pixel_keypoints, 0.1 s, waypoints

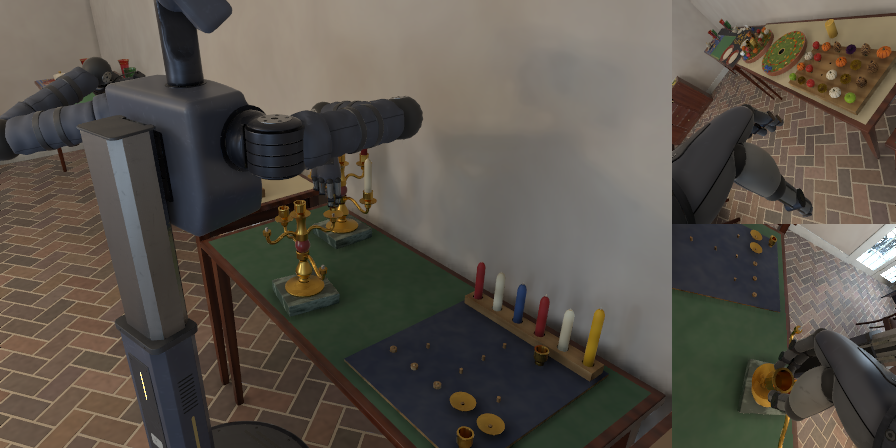R -8 -68 1469, 1 80 60, 8 60 -80, 24, tips 15 26 124, 24 66 125, 6 65 125, -10 43 56, -22 42 51. L -630 -277 1616, 3 89 45, 19 44 -88, 96, tips 15 12 123, 21 -106 124, 4 -106 125, -13 -107 122, -28 -104 102. Camera 889, -3 -89 -45

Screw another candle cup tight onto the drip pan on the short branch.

R496406504495460497496470505t501514496i499493498m501492497r500500500l500500500 L280300500
